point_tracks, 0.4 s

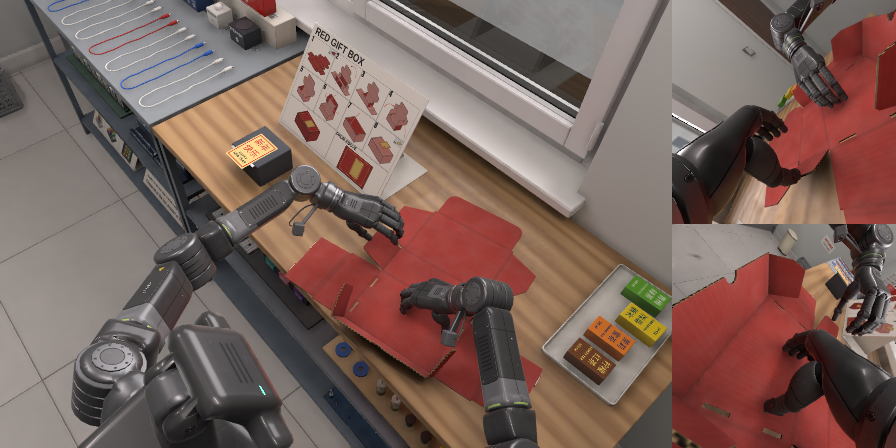R 192 208 1240, 3 58 81, -80 -47 37, 84, tips 15 -4 124, 21 95 125, 4 94 125, -13 96 122, -28 96 107. L 105 32 1304, 53 53 66, -77 -3 64, 61, tips 13 -7 124, 21 -82 125, 4 -83 125, -12 -83 121, -28 -85 109. Base. Camera 1115, -1 -63 -78
0: (429.1, 292.3, 1.142)
1: (444.2, 332.0, 1.221)
2: (403.4, 306.4, 1.259)
3: (0.015, -0.004, 0.124)
4: (0.021, 0.095, 0.125)
5: (0.004, 0.094, 0.125)
6: (-0.013, 0.096, 0.122)
7: (-0.028, 0.096, 0.107)
10: (354.3, 207.9, 1.225)
11: (366.8, 236.1, 1.330)
12: (395.8, 237.7, 1.278)
13: (0.013, -0.007, 0.124)
14: (0.021, -0.082, 0.125)
15: (0.004, -0.083, 0.125)
16: (-0.012, -0.083, 0.121)
17: (-0.028, -0.085, 0.109)
base: (0.000, 0.000, 0.000)

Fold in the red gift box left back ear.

0: (428.8, 296.4, 1.153)
1: (443.8, 335.7, 1.230)
2: (404.0, 311.0, 1.268)
3: (0.015, -0.002, 0.124)
5: (0.004, 0.095, 0.126)
6: (-0.012, 0.096, 0.122)
7: (-0.028, 0.097, 0.106)
10: (346.2, 203.7, 1.235)
11: (360.5, 232.4, 1.337)
12: (386.9, 233.5, 1.289)
13: (0.015, -0.012, 0.124)
14: (0.021, -0.083, 0.125)
16: (-0.012, -0.082, 0.121)
